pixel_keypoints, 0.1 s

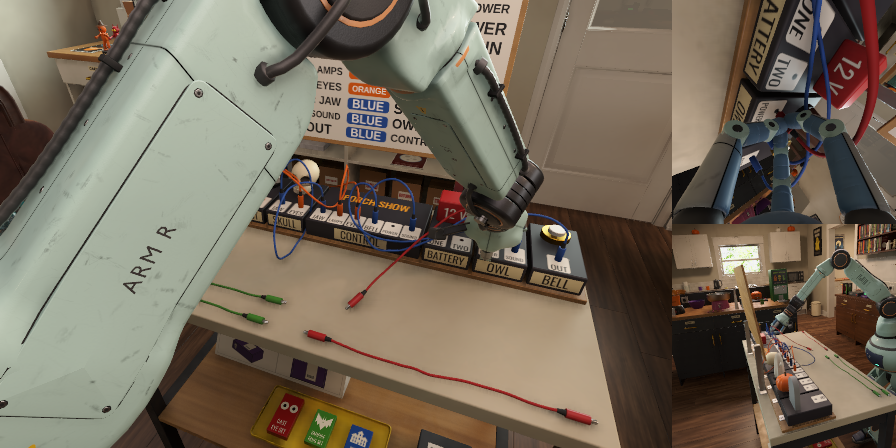R 282 23 697, 33 26 91, 33 -93 15, 0, tips 0 -4 142, 9 3 144, -10 1 145. Base. Camera 491, 0 -83 -56

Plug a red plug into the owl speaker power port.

R656493505650531503654509505t500511494i476489483m525490483 B500500500
